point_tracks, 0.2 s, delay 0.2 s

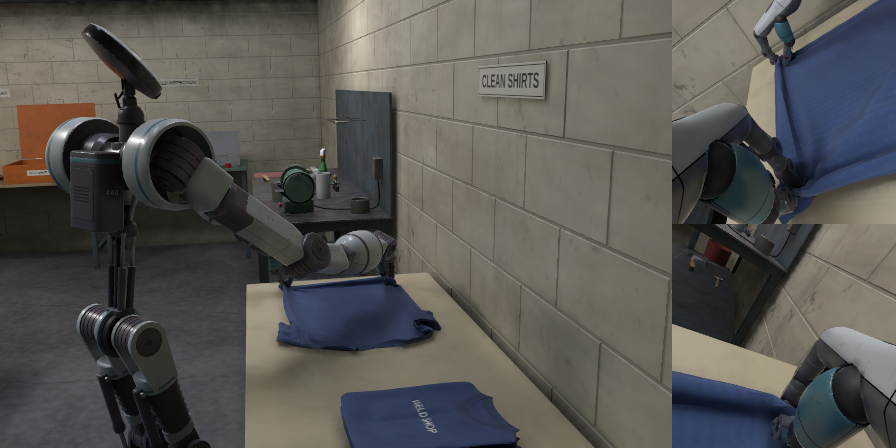R 196 214 2477, 10 88 46, 27 -47 84, 1, tips 22 48 152, 25 70 154, 6 68 154. L -196 223 2454, 10 97 24, -95 16 -27, 0, tips 23 -51 152, 34 -68 155, 5 -63 153. Base. Camera 774, -3 -98 -22
0: (383.7, 251.7, 2.422)
1: (385.2, 279.9, 2.468)
2: (386.3, 277.0, 2.486)
3: (0.022, 0.048, 0.152)
4: (0.025, 0.070, 0.154)
5: (0.006, 0.068, 0.154)
10: (280.0, 251.3, 2.426)
11: (281.2, 281.8, 2.452)
12: (286.3, 280.8, 2.457)
13: (0.023, -0.051, 0.152)
14: (0.034, -0.068, 0.155)
15: (0.005, -0.063, 0.153)
base: (0.000, 0.000, 0.000)

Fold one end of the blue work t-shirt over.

0: (383.7, 251.6, 2.425)
1: (385.3, 279.7, 2.473)
2: (386.4, 276.9, 2.489)
3: (0.026, 0.077, 0.138)
4: (0.028, 0.047, 0.144)
5: (0.007, 0.057, 0.148)
10: (280.2, 251.3, 2.430)
11: (281.4, 281.7, 2.456)
12: (286.5, 280.7, 2.462)
13: (0.025, -0.081, 0.138)
14: (0.029, -0.045, 0.144)
15: (0.006, -0.055, 0.149)
